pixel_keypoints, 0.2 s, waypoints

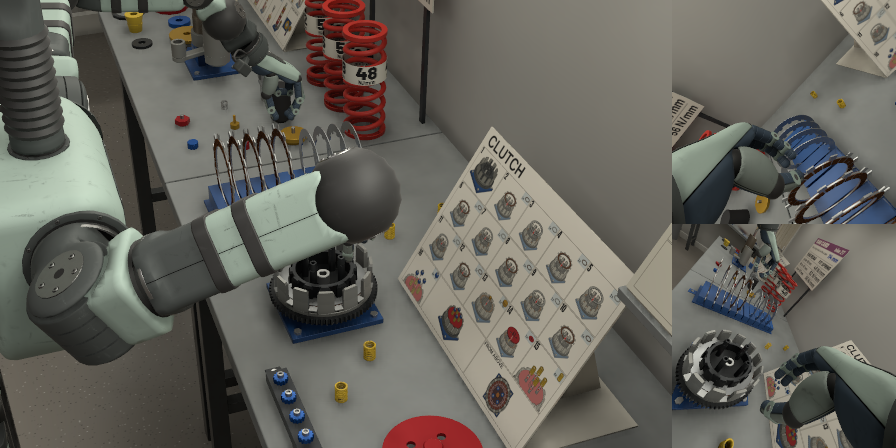R 26 30 1468, -7 71 70, 35 -64 69, 30, tips 13 18 104, 20 60 105, 5 61 105, -8 34 56. L -92 -191 1776, -3 86 51, -92 18 -35, 13, tips 13 -26 104, 20 -52 105, 5 -52 105, -9 -34 55. Base. Camera 1054, -1 -82 -57

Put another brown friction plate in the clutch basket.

R525437501t500500500i500500500m500500500r500501500 L442238503433335507454330506t500500500i500500500m500500500r500499499 B500500500
